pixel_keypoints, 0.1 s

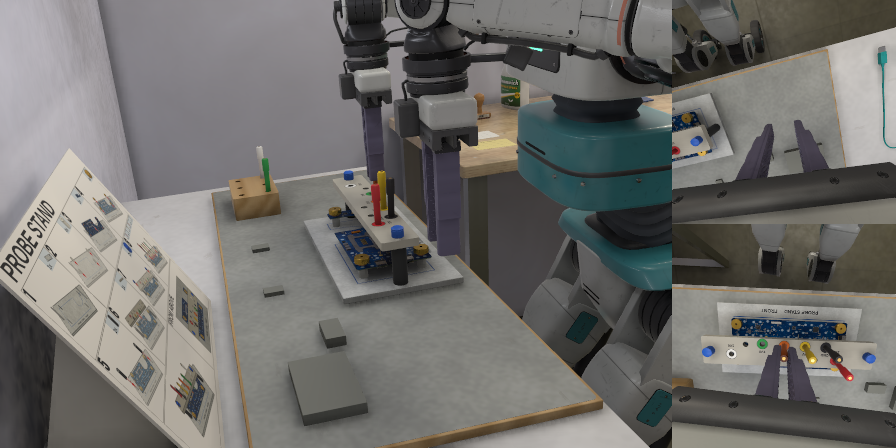R 64 -86 1106, 9 93 35, 11 34 -93, 11. L 121 14 774, 9 93 35, 11 34 -93, 34. Base. Camera 461, -9 -93 -35

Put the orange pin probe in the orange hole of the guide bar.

R533310500536415506541426494 L601363500 B500500500
